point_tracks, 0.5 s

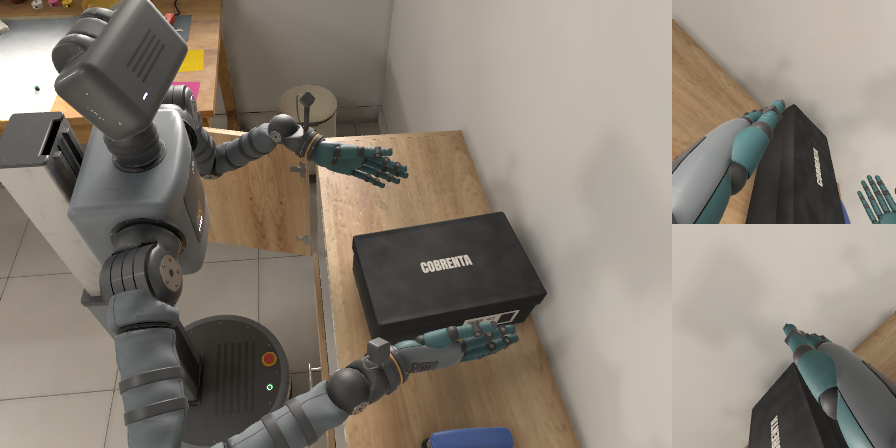R 185 123 775, 36 -71 60, 93 34 -15, 28, tips 55 104 74, 26 140 101, 5 153 102, -18 145 97, -40 122 87. L 66 -76 971, 43 78 -46, -86 19 -47, 28, tips 56 -104 75, 26 -140 101, 5 -154 102, -17 -145 97, -40 -123 85. Camera 1714, 1 -61 -79
0: (433.6, 367.4, 0.702)
1: (436.7, 294.7, 0.778)
2: (465.9, 305.7, 0.771)
3: (0.055, 0.104, 0.074)
4: (0.026, 0.140, 0.101)
5: (0.005, 0.153, 0.102)
6: (-0.018, 0.145, 0.097)
7: (-0.040, 0.122, 0.087)
10: (342.0, 142.6, 1.026)
11: (358.0, 186.9, 0.959)
12: (378.0, 183.2, 0.982)
13: (0.056, -0.104, 0.075)
14: (0.026, -0.140, 0.101)
15: (0.005, -0.154, 0.102)
16: (-0.017, -0.145, 0.097)
17: (-0.040, -0.123, 0.085)

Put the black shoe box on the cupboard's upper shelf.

0: (436.2, 380.4, 0.714)
1: (435.2, 305.4, 0.786)
2: (464.3, 315.4, 0.782)
4: (0.026, 0.142, 0.098)
6: (-0.017, 0.144, 0.098)
7: (-0.040, 0.123, 0.084)
10: (348.6, 165.7, 1.018)
11: (366.8, 210.1, 0.948)
12: (386.9, 205.2, 0.971)
14: (0.026, -0.142, 0.098)
15: (0.005, -0.153, 0.102)
16: (-0.017, -0.145, 0.098)
